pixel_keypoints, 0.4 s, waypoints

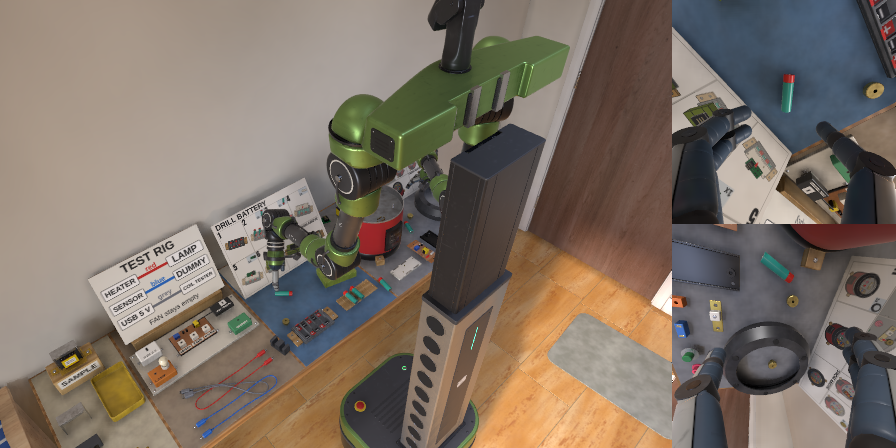R 365 -129 1984, -5 54 84, -84 -48 26, 126, tips 0 -75 146, 12 74 147, -12 74 147. L -207 191 1742, -2 69 72, -3 72 -69, 71, tips 0 45 146, 12 -44 147, -12 -44 147. Base. Camera 1409, -2 -74 -67

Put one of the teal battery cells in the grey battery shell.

R594424501602463501573440500t500511500i500489500m500489500 L439554515441599515443576508t500489500i500511500m500511500 B500500500
